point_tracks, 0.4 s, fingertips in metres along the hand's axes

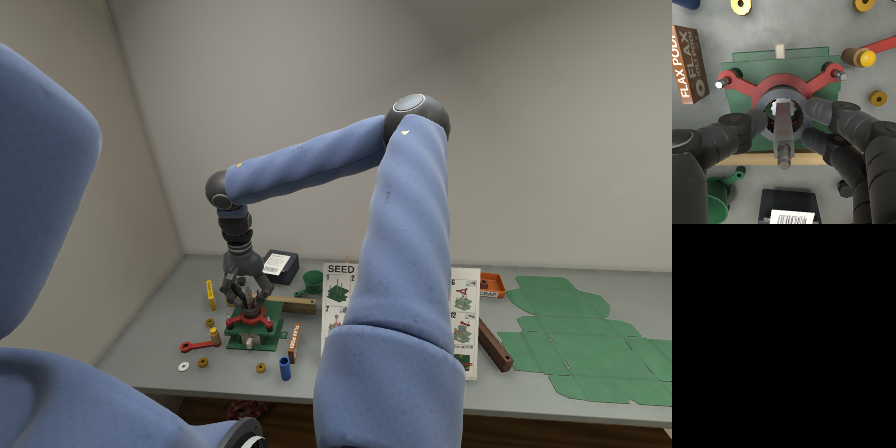R -249 218 910, -1 86 51, -98 -10 16, 32, tips 0 -27 175, 15 27 177, -15 28 177. Base. Camera 798, -1 -86 -51
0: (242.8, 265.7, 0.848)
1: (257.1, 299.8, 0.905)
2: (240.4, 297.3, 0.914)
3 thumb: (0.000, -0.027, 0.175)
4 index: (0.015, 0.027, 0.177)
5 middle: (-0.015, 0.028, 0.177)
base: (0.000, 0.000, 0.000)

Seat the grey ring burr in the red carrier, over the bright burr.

0: (243.5, 267.7, 0.854)
1: (255.1, 301.4, 0.911)
2: (243.2, 299.6, 0.917)
3 thumb: (0.000, 0.009, 0.157)
4 index: (0.015, -0.001, 0.166)
5 middle: (-0.015, -0.001, 0.166)
